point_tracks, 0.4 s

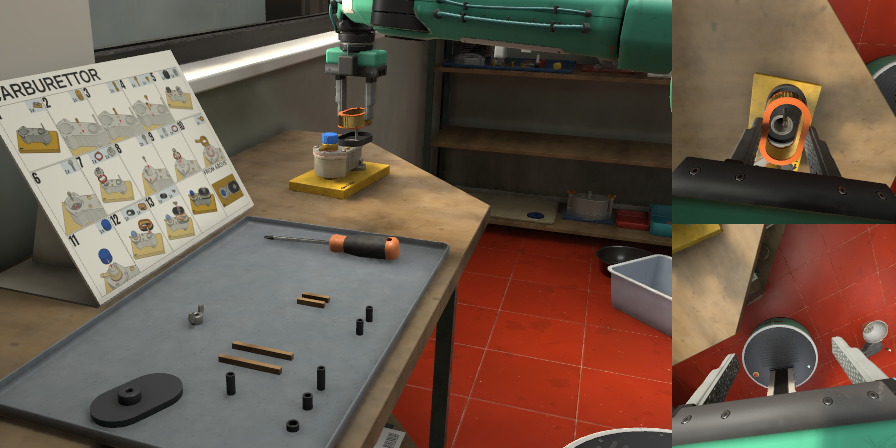R 336 -330 1328, -1 94 34, 60 -27 75, 110. L 38 -222 1400, -1 94 35, 88 17 -44, 48. Base. Camera 404, 1 -94 -34
0: (519.7, -20.0, 1.287)
1: (498.8, 50.5, 1.279)
2: (527.3, 44.7, 1.377)
10: (355.3, 48.9, 1.359)
11: (369.9, 112.6, 1.385)
12: (339.2, 109.3, 1.415)
base: (0.000, 0.000, 0.000)

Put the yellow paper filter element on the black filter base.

0: (519.7, -20.0, 1.286)
1: (498.7, 50.6, 1.279)
2: (527.3, 44.7, 1.376)
10: (354.4, 54.8, 1.361)
11: (366.8, 118.0, 1.389)
12: (340.6, 115.0, 1.415)
